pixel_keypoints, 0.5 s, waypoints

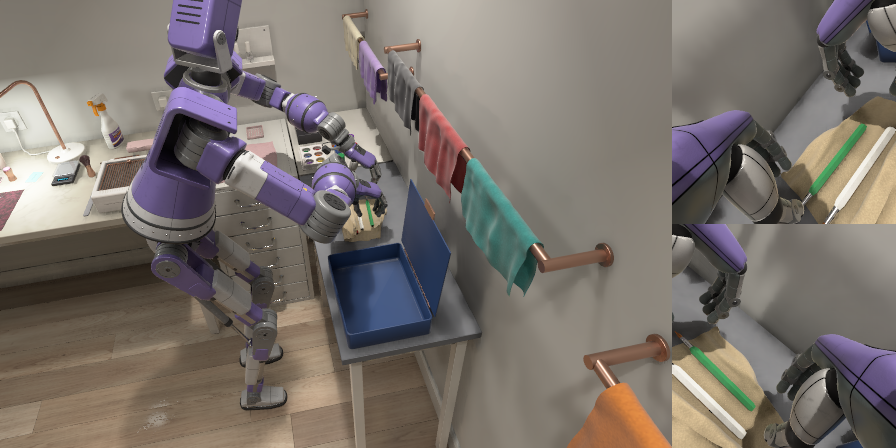R 99 -41 1495, 6 75 65, 95 -24 19, 36, tips 15 21 125, 21 72 126, 4 73 126, -13 73 122. L 94 -139 1613, 6 76 65, -96 -13 24, 35, tips 15 -22 124, 21 -71 125, 4 -71 125, -13 -71 122. Base. Camera 1757, -6 -75 -65

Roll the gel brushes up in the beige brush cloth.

R531441478524490479539484479t500500499i500501500r500500500 L529404490523449488536449493t499496500i500507500m500507500r500506500 B500500500
